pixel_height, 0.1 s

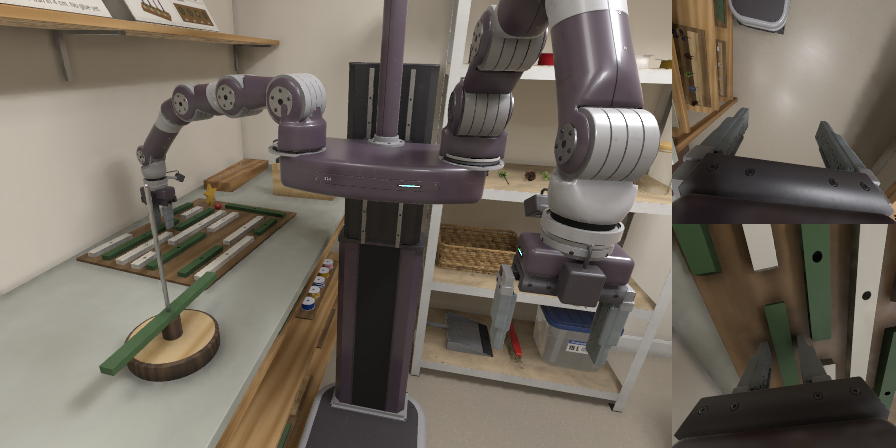R -544 502 1148, 1 100 0, 95 -1 -33, 38. L 246 291 354, 0 100 0, 98 0 -22, 94. Base. Camera 531, 1 39 92, 100 -2 0

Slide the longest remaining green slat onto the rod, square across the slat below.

R163224023500500500500 L546340240500500500500 B500500500
